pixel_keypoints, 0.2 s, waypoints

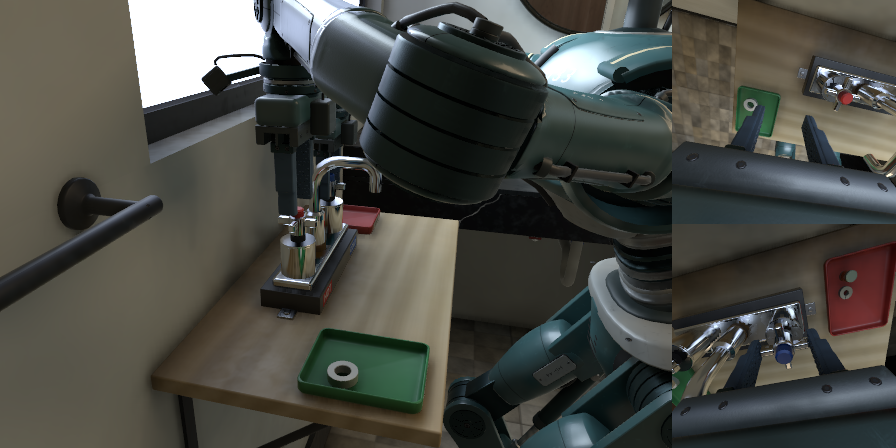R -12 -65 857, -1 93 38, 25 -36 90, 57. L -47 -33 591, 0 93 38, 25 -37 90, 48. Base. Camera 392, 1 -92 -38

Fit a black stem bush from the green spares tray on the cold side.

R491355510487467516496450504 L455303500467444500449472500 B500500500
